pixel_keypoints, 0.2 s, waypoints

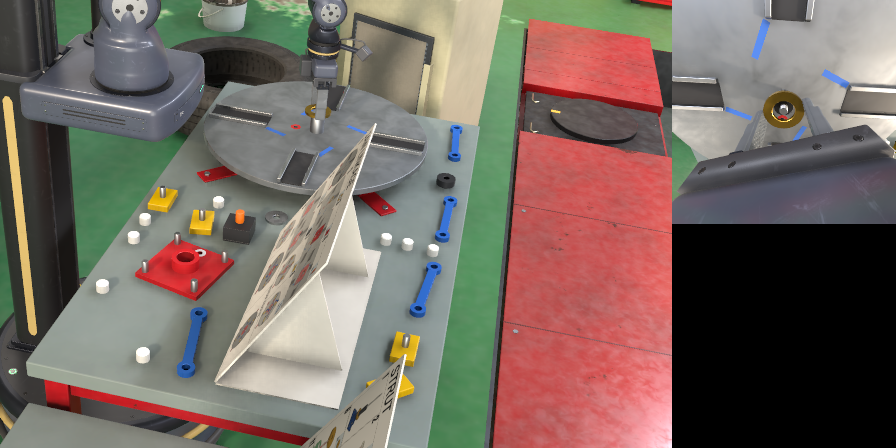R -38 -246 1982, -9 83 55, 15 56 -81, 54. Base. Camera 1011, 9 -83 -56

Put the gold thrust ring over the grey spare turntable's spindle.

R486249501479317499484338503 B500500500
